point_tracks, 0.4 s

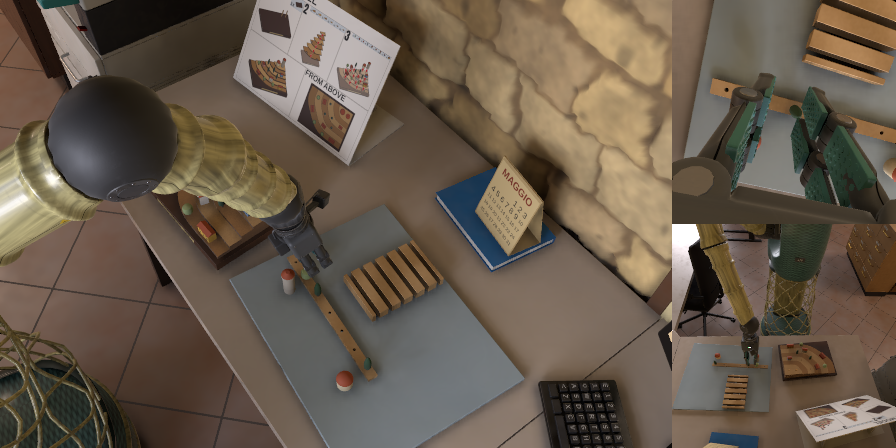R -43 64 1311, 23 46 86, 51 69 -51, 27. Base. Camera 1217, 0 -59 -81
0: (294.8, 228.0, 1.208)
1: (306.3, 247.8, 1.323)
2: (318.5, 265.4, 1.299)
base: (0.000, 0.000, 0.000)

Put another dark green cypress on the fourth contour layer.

0: (304.5, 242.6, 1.217)
1: (315.2, 261.1, 1.332)
2: (327.6, 278.8, 1.308)
